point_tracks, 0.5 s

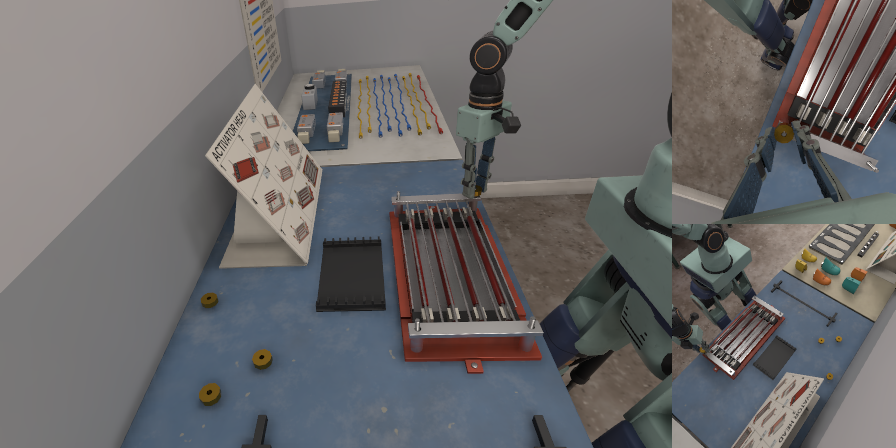R 311 -87 915, 9 82 56, -81 38 -44, 30. Base. Camera 564, -8 -81 -57
0: (480.5, 133.2, 0.848)
1: (481.8, 180.4, 0.926)
2: (467.0, 188.0, 0.904)
base: (0.000, 0.000, 0.000)

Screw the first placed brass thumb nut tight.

0: (480.2, 133.4, 0.848)
1: (483.9, 185.8, 0.906)
2: (465.3, 183.2, 0.923)
